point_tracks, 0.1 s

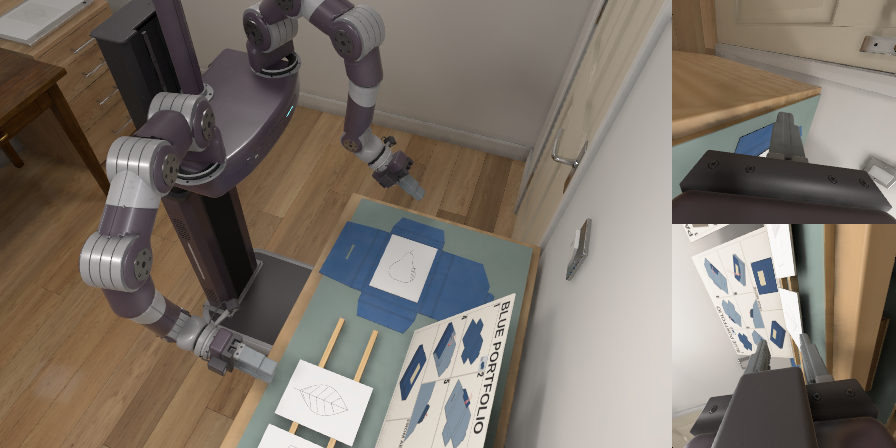R -135 297 974, 91 41 -10, -15 55 82, 44. L 215 -79 1253, 74 61 28, 55 -30 -78, 0. Base. Camera 1012, -2 -62 -79
0: (215.7, 344.4, 0.987)
1: (268.8, 365.4, 0.948)
2: (267.5, 374.9, 1.000)
10: (385.0, 162.5, 1.219)
11: (420.5, 191.0, 1.245)
12: (415.2, 193.8, 1.261)
base: (0.000, 0.000, 0.000)

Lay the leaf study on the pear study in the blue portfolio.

0: (220.7, 348.3, 0.993)
1: (273.7, 369.2, 0.955)
2: (272.1, 378.5, 1.007)
10: (384.8, 162.5, 1.219)
11: (420.4, 191.0, 1.245)
12: (415.1, 193.7, 1.261)
